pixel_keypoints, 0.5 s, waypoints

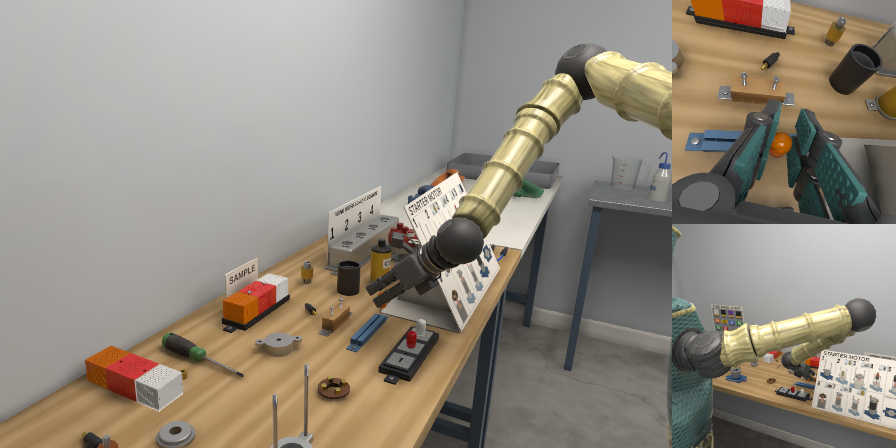R 98 145 1138, -57 49 66, 65 -22 73, 18. Camera 1435, 3 -95 -31

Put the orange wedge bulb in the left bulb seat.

R600594399553636409561628404
